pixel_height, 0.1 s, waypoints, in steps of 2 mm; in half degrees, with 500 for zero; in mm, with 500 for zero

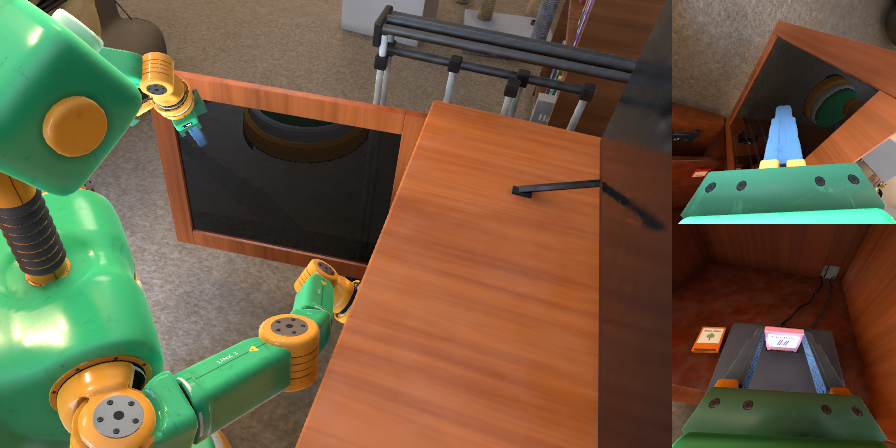R 201 791 514, 85 49 -19, -21 0 -98, 55. L -227 682 908, 12 88 46, -47 -36 81, 0. Camera 1183, 4 70 71, 100 -5 0

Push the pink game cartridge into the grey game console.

R432352191501500504490 L200138250500500500501
